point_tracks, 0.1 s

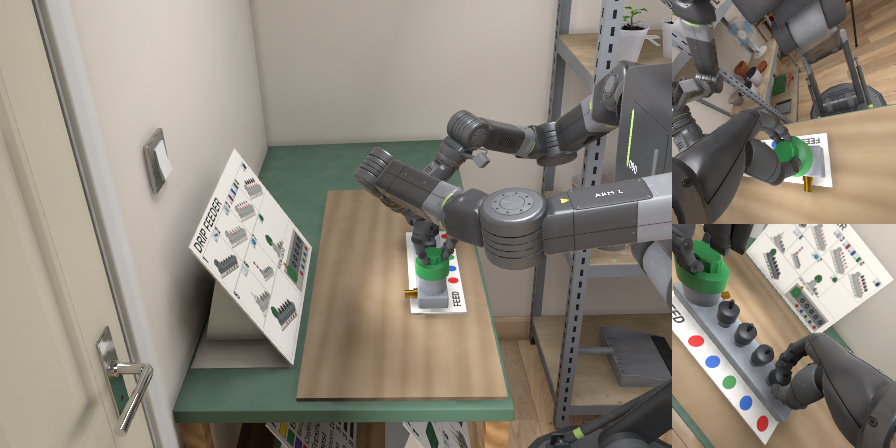R 203 -5 1547, 7 87 49, -95 20 -22, 25, tips 15 26 124, 24 65 126, 6 66 126, -10 43 56, -22 42 51. L 191 59 1347, 7 87 48, -92 24 -32, 29, tips 23 -25 124, 25 -67 125, 6 -71 125, -10 -43 56, -22 -42 51. Base. Camera 843, -7 -87 -49
0: (425.2, 172.1, 1.489)
1: (434.6, 218.7, 1.552)
2: (416.1, 222.6, 1.542)
3: (0.015, 0.026, 0.124)
4: (0.024, 0.065, 0.126)
5: (0.006, 0.066, 0.126)
6: (-0.010, 0.043, 0.056)
7: (-0.022, 0.042, 0.051)
10: (432.8, 198.7, 1.289)
11: (421.8, 256.7, 1.340)
12: (443.5, 250.3, 1.355)
13: (0.023, -0.025, 0.124)
14: (0.025, -0.067, 0.125)
15: (0.006, -0.071, 0.125)
16: (-0.010, -0.043, 0.056)
17: (-0.022, -0.042, 0.051)
base: (0.000, 0.000, 0.000)

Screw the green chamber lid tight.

0: (425.2, 171.9, 1.489)
1: (434.9, 218.4, 1.553)
2: (415.7, 222.5, 1.542)
3: (0.015, 0.024, 0.124)
4: (0.024, 0.066, 0.126)
5: (0.006, 0.067, 0.126)
6: (-0.011, 0.043, 0.056)
7: (-0.021, 0.042, 0.051)
10: (432.4, 198.5, 1.293)
11: (420.9, 256.5, 1.342)
12: (443.7, 249.8, 1.358)
13: (0.022, -0.023, 0.124)
14: (0.025, -0.069, 0.125)
16: (-0.010, -0.042, 0.056)
17: (-0.021, -0.041, 0.052)
